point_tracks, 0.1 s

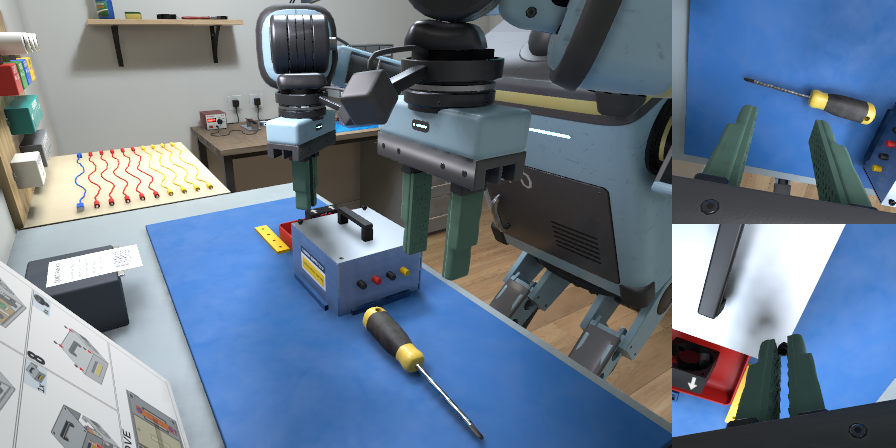R -43 -36 625, 1 91 41, -43 37 -82, 8. L 83 22 361, 1 92 40, -49 -34 80, 40. Base. Camera 365, -1 -92 -40
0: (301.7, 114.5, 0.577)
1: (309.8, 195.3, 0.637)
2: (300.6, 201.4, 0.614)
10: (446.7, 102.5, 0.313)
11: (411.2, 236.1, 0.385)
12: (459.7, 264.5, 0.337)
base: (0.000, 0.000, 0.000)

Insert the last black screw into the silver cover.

0: (310.0, 114.1, 0.553)
1: (313.7, 198.8, 0.610)
2: (312.4, 203.9, 0.592)
10: (446.9, 101.6, 0.312)
11: (411.2, 235.4, 0.385)
12: (459.7, 263.8, 0.336)
